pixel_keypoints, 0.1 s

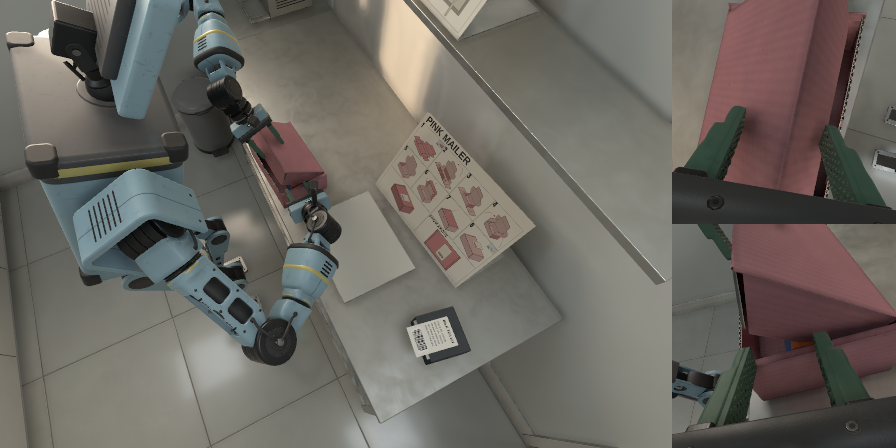R -116 -102 1113, -41 -54 74, 89 -40 20, 48. L -198 -235 1139, 48 56 67, -81 58 9, 61. Base. Camera 1071, 0 -43 -90

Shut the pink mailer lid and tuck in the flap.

R485473455459458468480444469 L409347513425400513444378511 B500500500
